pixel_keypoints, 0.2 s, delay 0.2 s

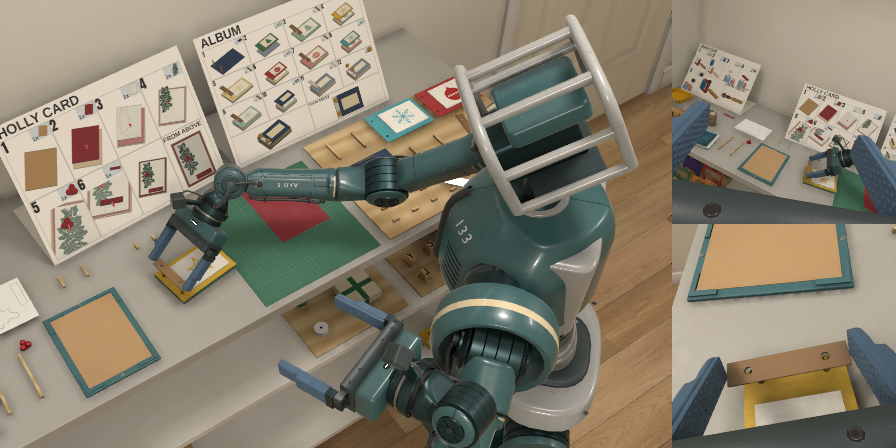R -319 89 1795, -56 82 12, -70 -54 46, 94. L -24 140 1154, -82 -38 42, 57 -63 54, 110. Base. Camera 2287, 1 -66 -75

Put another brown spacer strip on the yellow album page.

R369497504353595505320549503 L561730500 B500500500
